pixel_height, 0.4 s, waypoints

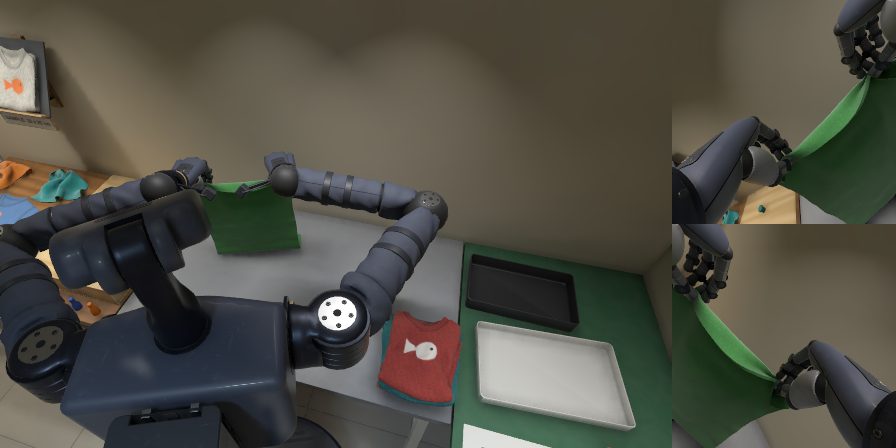R -174 687 831, -4 91 42, -31 -41 86, 0, tips 18 43 122, 20 60 127, 4 55 125, -13 50 122, -28 53 109. L -369 687 815, -2 91 42, -17 41 -89, 1, tips 17 -43 122, 21 -59 126, 4 -59 125, -13 -52 122, -28 -55 109. Base. Camera 1020, -1 72 69, 100 2 0

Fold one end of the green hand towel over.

R278202287489500499500t500515493i499483494m500496498r500500500l500500500 L207207286489500499499t501488495i500513496m500506497r500500500l500500500
